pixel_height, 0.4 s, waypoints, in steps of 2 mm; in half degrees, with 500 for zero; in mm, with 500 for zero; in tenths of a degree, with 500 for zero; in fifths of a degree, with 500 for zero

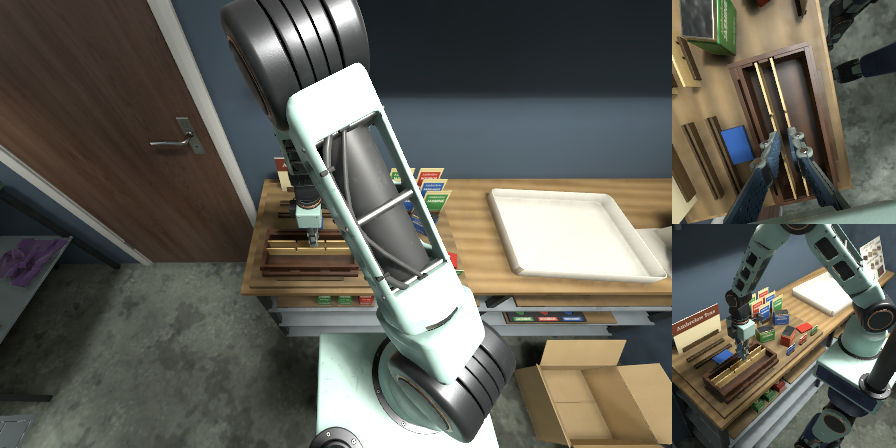R -68 671 418, 0 100 1, 0 1 -100, 16. Base. Head 0 55. Camera 1581, 0 82 57, 100 0 0

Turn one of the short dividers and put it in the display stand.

R339215460499500499506 B500500500
